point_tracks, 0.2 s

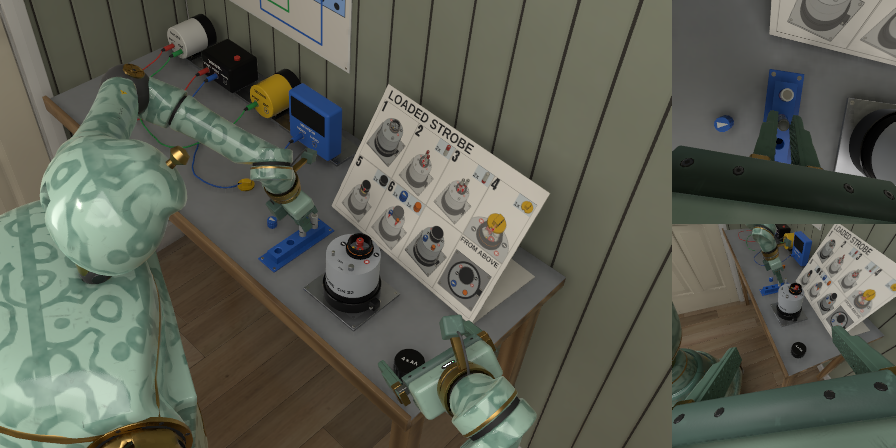R 120 169 1032, -27 -22 94, 86 -49 13, 110. L -69 -4 1564, 24 50 83, 63 57 -53, 16. Base. Camera 1186, 1 -69 -72
0: (459.5, 383.3, 0.920)
1: (382.1, 371.0, 1.024)
2: (462.3, 322.1, 1.040)
10: (284.6, 189.9, 1.465)
11: (306.9, 226.0, 1.555)
12: (296.5, 216.3, 1.574)
base: (0.000, 0.000, 0.000)

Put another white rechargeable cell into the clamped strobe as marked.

0: (459.3, 383.3, 0.920)
1: (382.0, 371.0, 1.024)
2: (462.2, 322.1, 1.040)
10: (284.6, 190.0, 1.465)
11: (304.7, 224.0, 1.559)
12: (298.7, 218.4, 1.570)
